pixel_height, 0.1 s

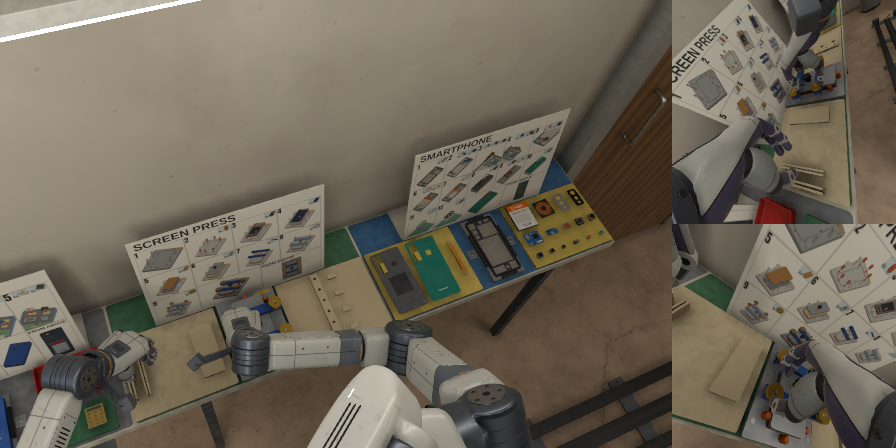R -107 1330 487, 0 100 0, -30 0 95, 38, tips 15 20 124, 24 73 125, 6 73 125, -10 41 66, -22 39 59. L -294 1286 407, 0 100 0, -52 0 -85, 26, tips 15 -26 124, 24 -68 125, 7 -67 125, -10 -41 66, -21 -39 59. Base. Camera 1404, 7 86 51, 100 -8 0

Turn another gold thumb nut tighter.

R234334077500461501499t500499500i500500500m500500500r500500500l500500500 L139366118500500500499t500500500m500500500r500500500l500500500 B500500500
